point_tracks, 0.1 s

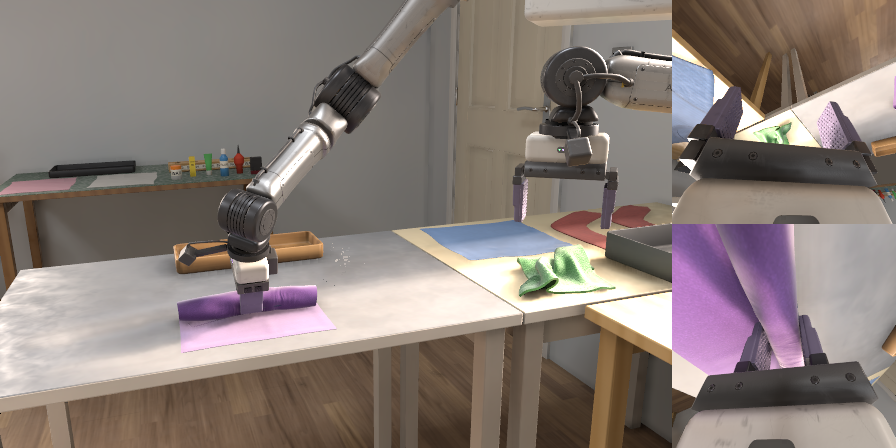R -154 130 1032, -7 83 55, -28 -54 79, 36. L 296 -14 763, 2 97 25, -90 -9 42, 94. Base. Camera 409, -2 -97 -25
0: (247.3, 241.3, 0.967)
1: (250.8, 307.1, 1.010)
2: (245.7, 286.7, 1.055)
10: (568.0, 119.7, 0.734)
11: (516.1, 209.2, 0.787)
12: (609.1, 216.0, 0.739)
base: (0.000, 0.000, 0.000)

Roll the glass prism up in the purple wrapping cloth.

0: (250.2, 252.2, 0.947)
1: (251.0, 310.3, 1.012)
2: (246.5, 288.4, 1.046)
10: (568.0, 119.7, 0.734)
11: (516.2, 209.1, 0.788)
12: (609.0, 215.9, 0.740)
